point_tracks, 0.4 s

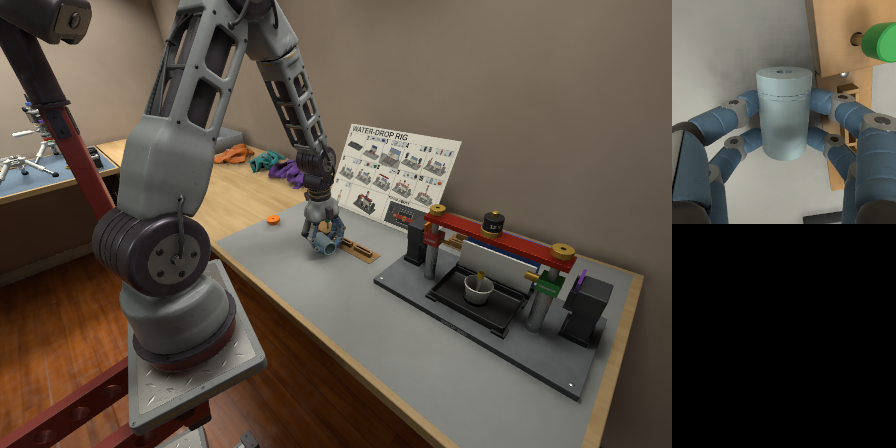R -32 55 888, 7 85 52, 84 -33 43, 34, tips 19 -24 146, 18 26 146, -18 25 146, -18 -25 146. Base. Camera 1291, -6 -85 -52
0: (320.2, 205.6, 0.825)
1: (316.0, 245.2, 0.876)
2: (331.9, 238.5, 0.899)
3: (0.019, -0.024, 0.146)
4: (0.018, 0.026, 0.146)
5: (-0.018, 0.025, 0.146)
6: (-0.018, -0.025, 0.146)
base: (0.000, 0.000, 0.000)

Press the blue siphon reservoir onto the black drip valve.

0: (326.1, 182.2, 0.795)
1: (324.1, 225.4, 0.840)
2: (336.3, 221.2, 0.857)
3: (0.019, 0.008, 0.130)
4: (0.018, -0.019, 0.121)
5: (-0.018, -0.020, 0.120)
6: (-0.018, 0.020, 0.120)
